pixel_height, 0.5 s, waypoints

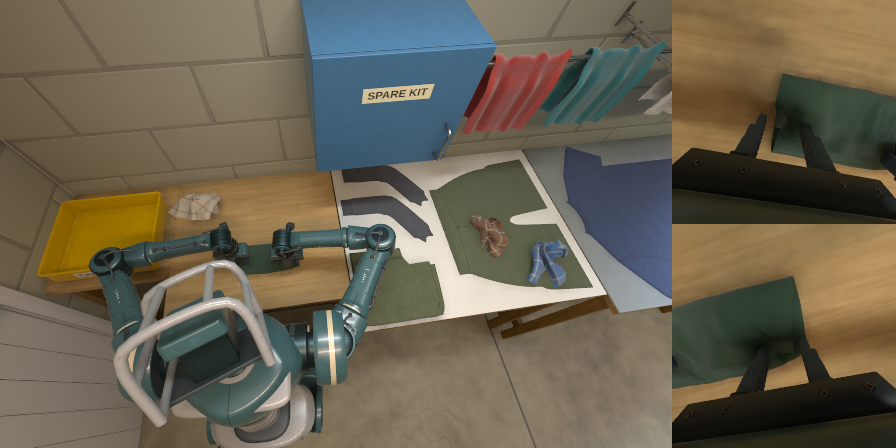R -148 1052 430, -1 100 9, 99 0 10, 42. L -338 1052 430, -1 100 9, 100 0 9, 48. Base. Camera 1080, 2 87 49, 100 -2 0

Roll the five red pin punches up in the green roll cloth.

R289259024500500501485 L238259028500500501484
